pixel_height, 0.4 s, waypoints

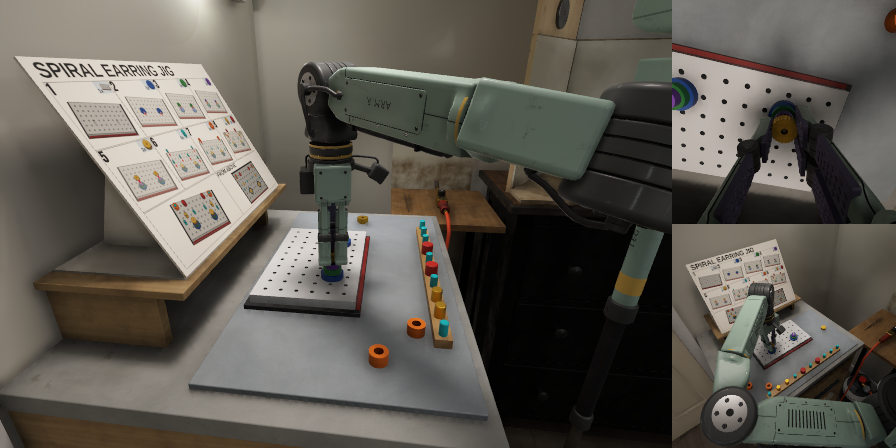R -9 265 535, 0 100 0, 8 0 -100, 22. Base. Camera 345, 0 38 92, 100 1 0

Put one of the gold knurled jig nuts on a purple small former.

R331249079500581500478 B500500500
